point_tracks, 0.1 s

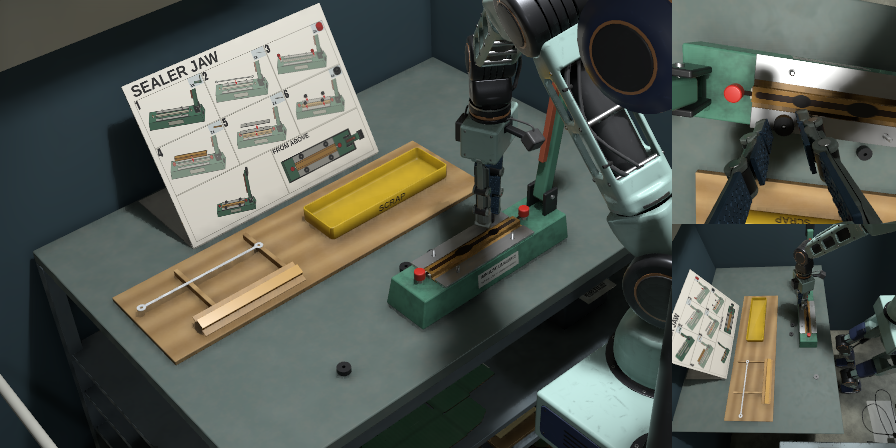R 247 -25 1729, 7 79 61, -46 57 -68, 30. Base. Camera 1151, -8 -79 -61
0: (488.1, 146.1, 1.655)
1: (492.6, 198.9, 1.746)
2: (481.4, 216.1, 1.712)
base: (0.000, 0.000, 0.000)

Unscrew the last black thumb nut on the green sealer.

0: (488.3, 146.3, 1.655)
1: (494.4, 203.5, 1.736)
2: (480.1, 211.6, 1.722)
